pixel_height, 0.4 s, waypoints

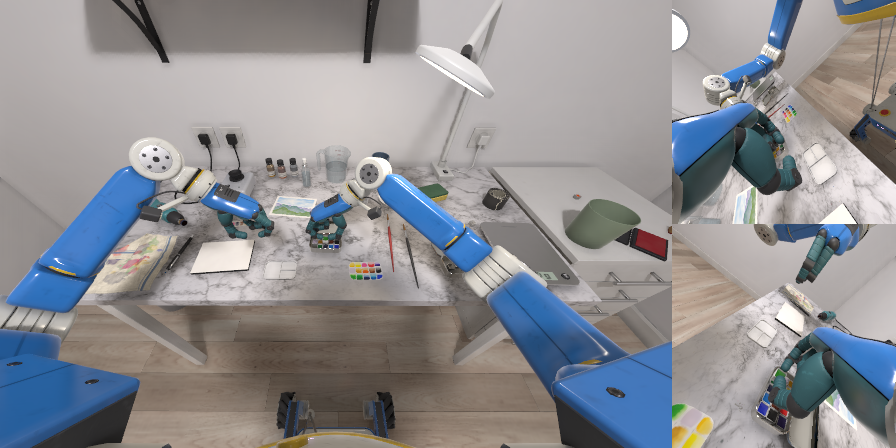R -30 462 402, -5 99 -11, -100 -5 3, 4, tips 18 32 107, 19 58 108, 6 45 63. L -184 382 338, 9 100 0, -100 9 0, 13, tips 17 -27 107, 17 -67 108, 6 -44 74. Base. Head 0 45. Camera 518, 0 71 71, 100 0 0

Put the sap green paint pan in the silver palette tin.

R311240034496501500496t500506497i501494497m500500500 L253236137501500500501t500500500i500500500m500500500 B500500500 E500500
